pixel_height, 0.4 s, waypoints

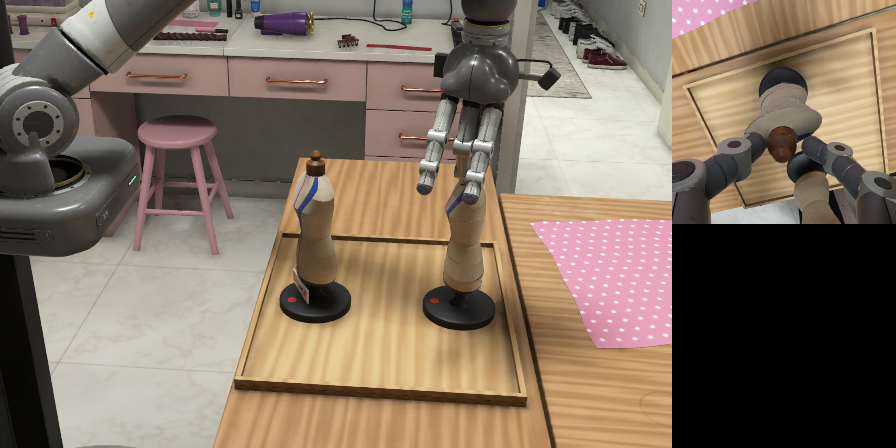R 199 467 1091, -1 100 0, -40 0 -92, 34, tips 0 -30 176, 30 120 161, 0 27 178, -30 124 157. Camera 722, 1 46 89, 100 -1 0

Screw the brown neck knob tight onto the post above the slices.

R472163254501399499499t500500500i500503497m500500500r500500500
